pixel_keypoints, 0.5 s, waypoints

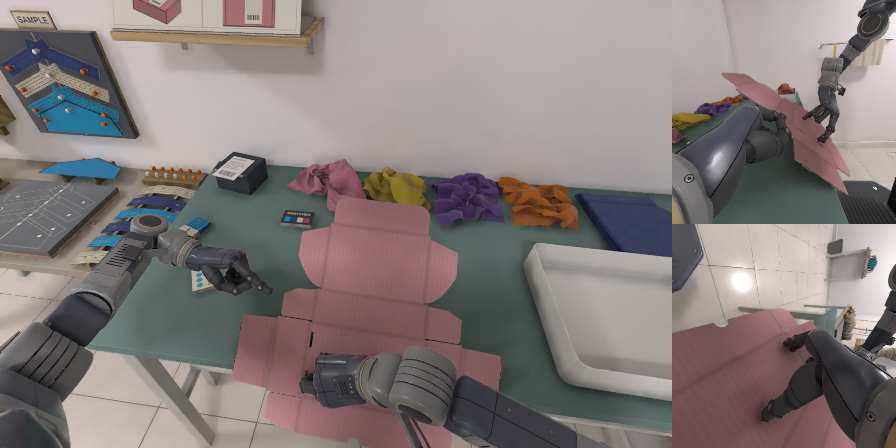R 11 269 597, 4 13 99, -95 32 0, 96, tips 15 -13 123, 23 106 124, 6 104 126, -10 40 66, -21 39 59. L -176 148 636, 50 87 3, -86 49 17, 0, tips 33 -78 94, 28 -107 124, 6 -40 64, -10 -38 58, -22 -37 54. Base. Head 8 42. Camera 1420, 0 -74 -67

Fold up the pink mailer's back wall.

R500798509536709490477734520t500502501i500500500m500506500r500500500l500500500 L382534500410618500418611500t500499501i501496498m500500500r500500500l500500500 E500500
